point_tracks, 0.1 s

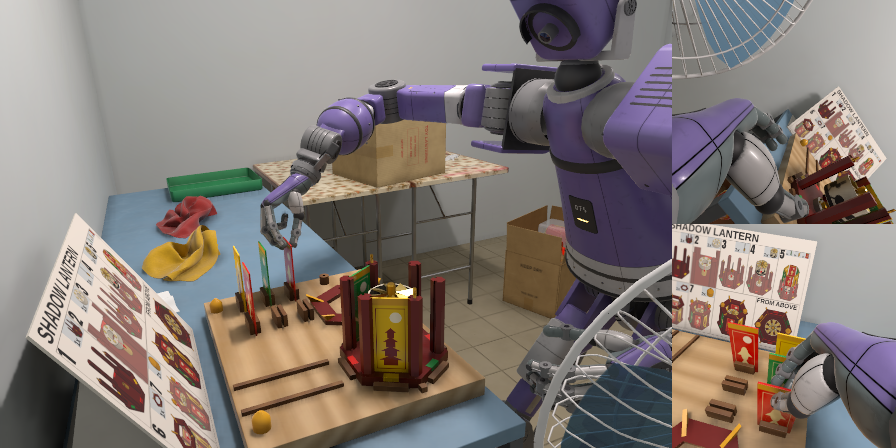R -96 34 964, 16 98 -12, -95 12 -28, 6, tips 15 36 124, 24 57 126, 6 57 125, -10 40 66. L 272 163 633, -82 -7 56, 54 -40 74, 70, tips 15 -4 124, 21 -89 126, 4 -89 125, -12 -90 122. Base. Camera 486, -5 -95 -32
0: (277.4, 181.1, 0.978)
1: (292.5, 239.6, 0.968)
2: (279.7, 241.3, 0.961)
3: (0.015, 0.036, 0.124)
4: (0.024, 0.057, 0.126)
5: (0.006, 0.057, 0.125)
6: (-0.010, 0.040, 0.066)
10: (656.3, 371.6, 0.566)
11: (552.8, 330.0, 0.667)
12: (537.3, 371.1, 0.600)
13: (0.015, -0.004, 0.124)
14: (0.021, -0.089, 0.126)
15: (0.004, -0.089, 0.125)
16: (-0.012, -0.090, 0.122)
base: (0.000, 0.000, 0.000)

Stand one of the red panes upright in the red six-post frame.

0: (277.6, 181.9, 0.979)
1: (291.2, 240.5, 0.967)
2: (281.3, 241.8, 0.962)
3: (0.015, 0.041, 0.124)
4: (0.024, 0.051, 0.126)
5: (0.006, 0.052, 0.125)
6: (-0.010, 0.041, 0.065)
10: (656.4, 371.6, 0.566)
11: (552.8, 330.0, 0.667)
12: (537.4, 371.1, 0.600)
13: (0.015, -0.005, 0.124)
